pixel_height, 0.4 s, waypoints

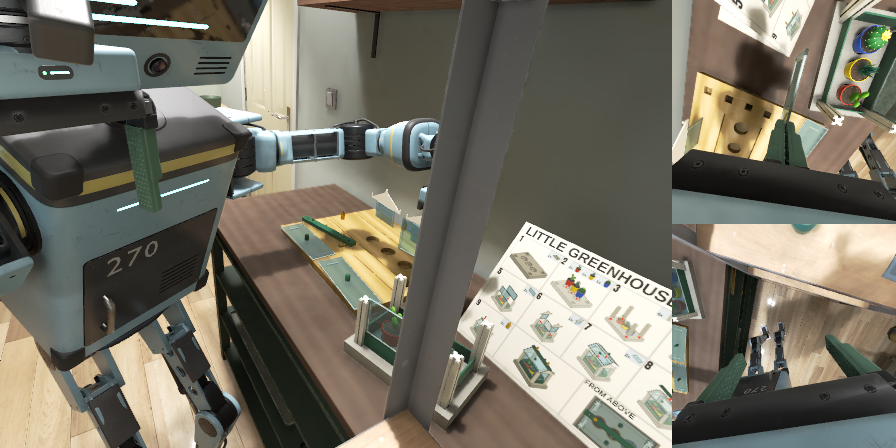R -189 134 251, 0 100 0, -50 0 -86, 110. L 254 385 747, 0 100 0, -76 0 -65, 2. Base. Camera 600, 3 44 90, 100 -7 0

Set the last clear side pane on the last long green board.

R076219467 L450258240501491501498
